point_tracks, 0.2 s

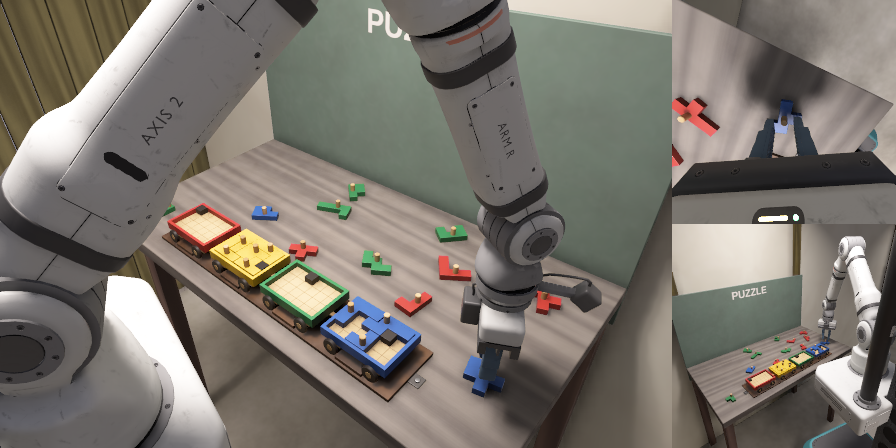R 202 181 673, 3 81 58, -25 57 -78, 25. Base. Camera 589, -3 -81 -58
0: (501.9, 293.4, 0.603)
1: (487.1, 346.6, 0.691)
2: (486.7, 373.0, 0.656)
base: (0.000, 0.000, 0.000)

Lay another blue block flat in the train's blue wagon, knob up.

0: (500.1, 300.0, 0.609)
1: (485.7, 352.0, 0.696)
2: (485.2, 378.5, 0.661)
